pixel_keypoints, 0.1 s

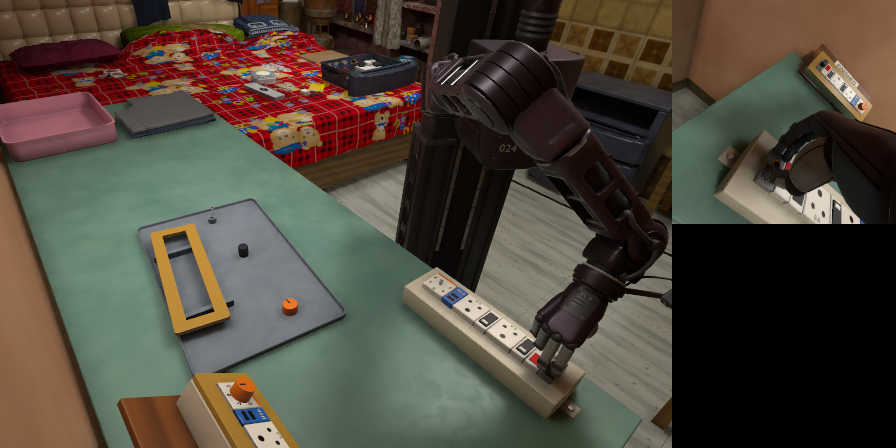R 318 199 611, -5 81 58, -78 33 -52, 14, tips 13 28 103, 20 54 104, 5 54 104, -8 34 54, -18 33 49. Base. Camera 568, 4 -81 -58

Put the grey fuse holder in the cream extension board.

R756604482728684486714703482t499493502i500503501m500504502r500500502l500500501 B500500500
